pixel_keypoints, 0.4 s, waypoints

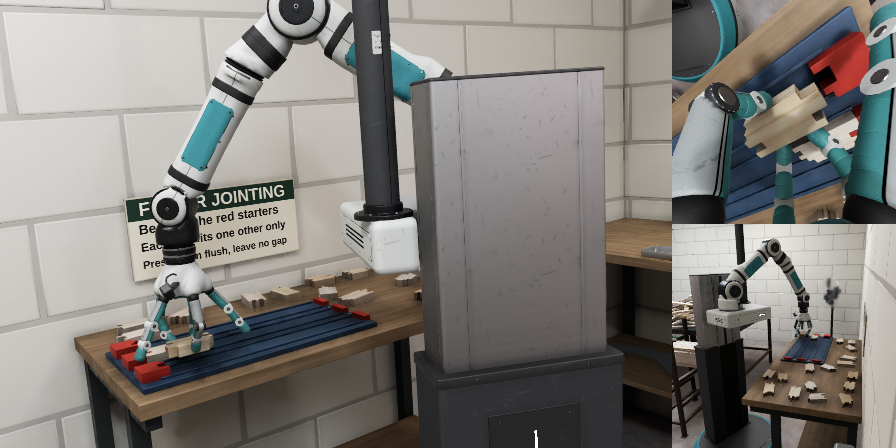R -274 215 1193, 7 99 15, -57 -9 82, 47, tips 0 -31 147, 101 -33 139, 19 26 147, -18 25 147, -101 -33 139. Base. Camera 439, -7 -99 -15

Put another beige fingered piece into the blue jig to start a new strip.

R338584493351684498340674488t500506498i501500499m499497499r500495499l499500499 B501500500
